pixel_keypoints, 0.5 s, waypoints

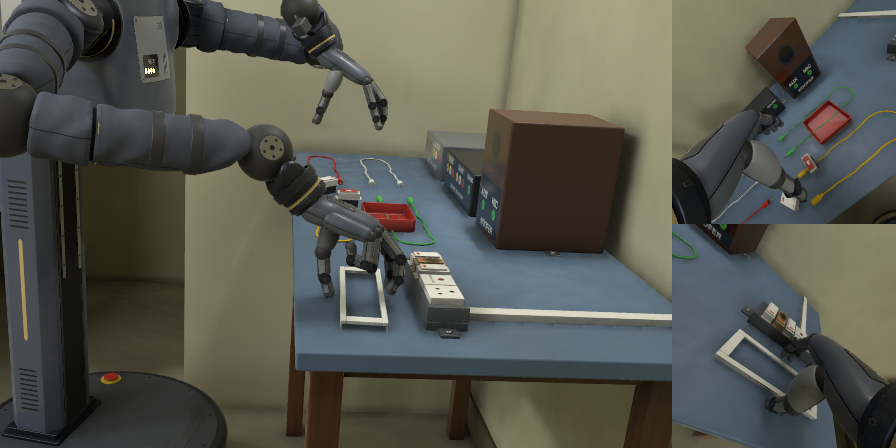R 31 83 1018, 9 97 24, 100 -10 0, 67, tips 16 7 124, 24 88 126, 6 90 126, -10 42 58, -22 41 53. L 23 -195 1417, -7 96 29, -99 -9 8, 96, tips 15 12 123, 21 -106 124, 4 -106 125, -13 -107 122, -28 -104 102. Base. Camera 391, 6 -96 -29

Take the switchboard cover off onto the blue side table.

R515445496486579496558569496t498490499i500503500m500502499r500499506l500499505 L516249500
